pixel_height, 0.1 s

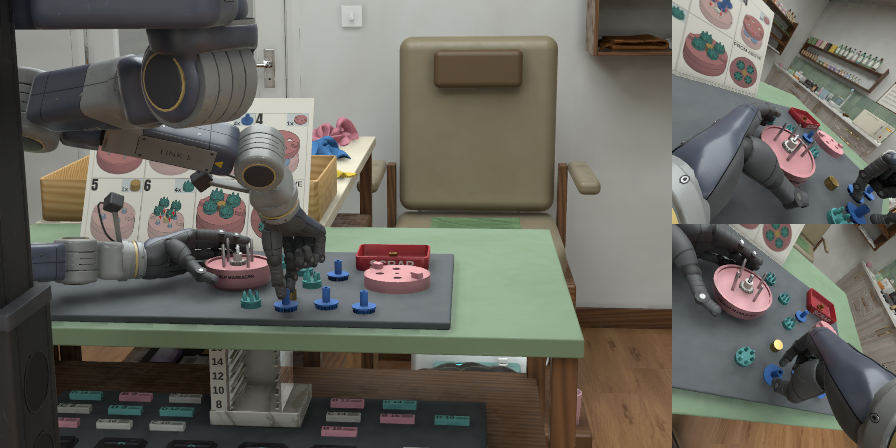R -79 438 1569, 0 100 0, 34 0 94, 9, tips 15 30 124, 15 64 126, 6 44 74, -10 40 66, -22 39 59. L -173 434 1706, 94 26 -23, -28 18 -94, 96, tips 15 21 118, 21 -115 119, 4 -115 120, -12 -116 116, -28 -111 97. Base. Camera 485, 0 22 98, 100 1 0

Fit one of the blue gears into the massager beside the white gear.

R285288043500500500499t500500500i499499499m500500500l501500500 L229260052t500500500i500500500m500500500r500500500l500499499 B500500500
